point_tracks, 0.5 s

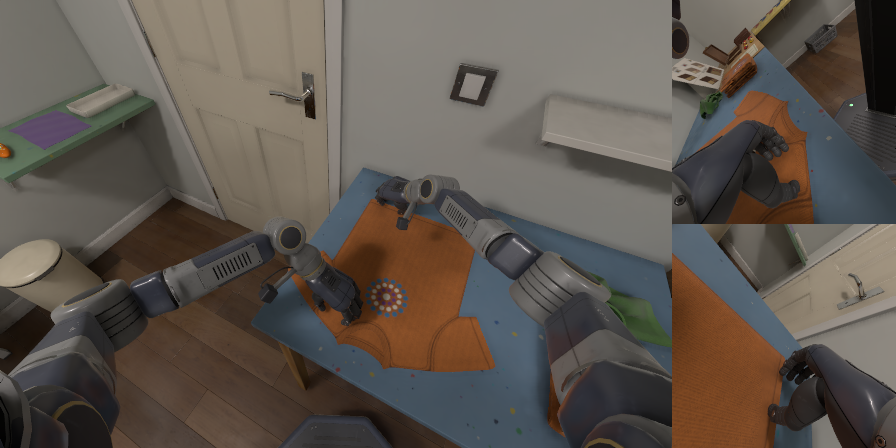R 170 -54 878, 17 34 92, -78 -53 34, 45, tips 15 17 124, 21 77 125, 4 77 125, -12 77 122, -27 79 109. L -5 204 661, 0 64 77, -88 -36 30, 44, tips 15 -17 124, 21 -77 125, 4 -77 125, -12 -78 122, -28 -79 109. Base. Camera 1459, 0 -64 -77
0: (391.1, 187.3, 0.767)
1: (399.7, 210.7, 0.867)
2: (381.9, 200.0, 0.889)
3: (0.015, 0.017, 0.124)
4: (0.021, 0.077, 0.125)
5: (0.004, 0.077, 0.125)
6: (-0.012, 0.077, 0.122)
7: (-0.027, 0.079, 0.109)
10: (332.5, 287.3, 0.569)
11: (320.6, 305.9, 0.670)
12: (345.4, 318.5, 0.651)
13: (0.015, -0.017, 0.124)
14: (0.021, -0.077, 0.125)
15: (0.004, -0.077, 0.125)
16: (-0.012, -0.078, 0.122)
17: (-0.028, -0.079, 0.109)
base: (0.000, 0.000, 0.000)

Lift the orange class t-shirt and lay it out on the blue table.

0: (391.3, 188.7, 0.774)
1: (399.8, 211.8, 0.874)
2: (382.1, 201.1, 0.896)
3: (0.015, 0.016, 0.124)
4: (0.021, 0.076, 0.125)
6: (-0.012, 0.078, 0.122)
10: (332.1, 289.2, 0.574)
11: (320.4, 307.3, 0.676)
12: (344.9, 319.8, 0.657)
13: (0.014, -0.017, 0.124)
17: (-0.027, -0.079, 0.109)
